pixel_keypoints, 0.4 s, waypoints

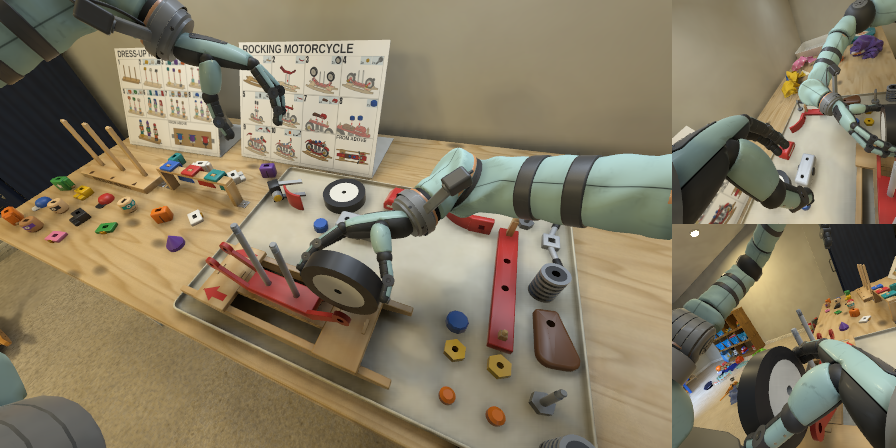R 8 69 334, -37 86 -36, -90 -23 38, 81, tips 12 -12 102, 18 95 100, 4 95 103. L -110 -133 370, 24 85 46, -93 34 -15, 53, tips 13 -6 104, 17 -72 106, 3 -72 105. Base. Head 25 31. Camera 453, -13 -67 -73

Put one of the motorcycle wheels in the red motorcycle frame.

R540466509544609512473569509t500512503i500494502m501492501 L377188500388362499445337501t500500500m500500500 B500500500
